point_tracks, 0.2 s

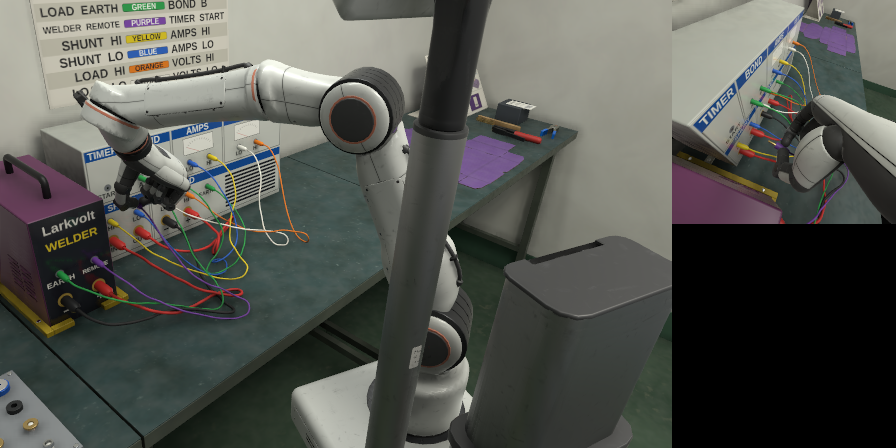R -406 -33 1106, -46 73 51, 60 -18 78, 0, tips 25 53 154, 26 78 156, 9 64 88, -14 62 79, -32 59 72. Base. Camera 717, 8 -87 -49
0: (154.0, 161.2, 1.044)
1: (133.2, 207.9, 1.098)
2: (141.8, 206.4, 1.114)
3: (0.025, 0.053, 0.154)
4: (0.026, 0.078, 0.156)
5: (0.009, 0.064, 0.088)
6: (-0.014, 0.062, 0.079)
7: (-0.032, 0.059, 0.072)
base: (0.000, 0.000, 0.000)

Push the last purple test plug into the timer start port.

0: (148.6, 158.1, 1.053)
1: (128.7, 205.5, 1.106)
2: (137.2, 204.0, 1.121)
3: (0.027, 0.064, 0.149)
4: (0.028, 0.068, 0.150)
6: (-0.015, 0.062, 0.078)
7: (-0.031, 0.059, 0.072)
